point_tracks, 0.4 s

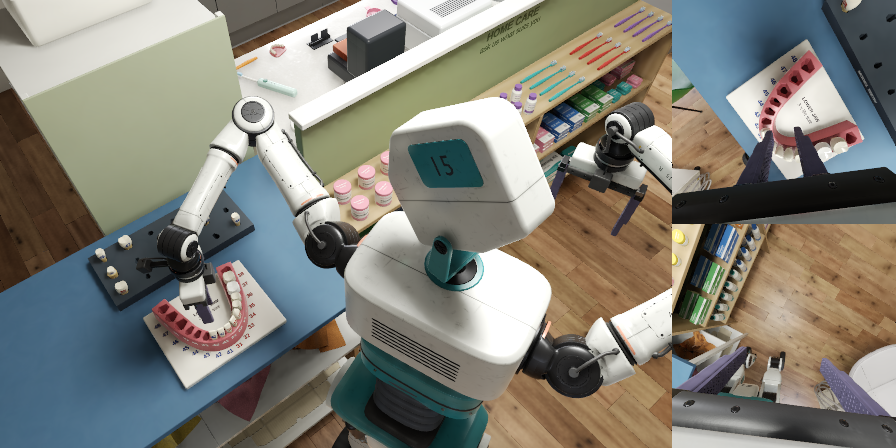R 524 -19 1180, 4 61 79, 84 41 -35, 128. L -296 197 1275, 3 61 79, -21 -77 61, 36. Base. Camera 1235, -4 -61 -79
0: (601.3, 175.7, 1.085)
1: (547.9, 200.3, 1.207)
2: (617.6, 228.3, 1.154)
10: (193.6, 281.0, 1.180)
11: (205.1, 298.6, 1.292)
12: (206.8, 319.4, 1.258)
base: (0.000, 0.000, 0.000)

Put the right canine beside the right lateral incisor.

0: (601.3, 175.7, 1.085)
1: (547.9, 200.3, 1.207)
2: (617.5, 228.4, 1.154)
10: (187.1, 242.2, 1.243)
11: (197.0, 262.6, 1.354)
12: (201.6, 280.8, 1.321)
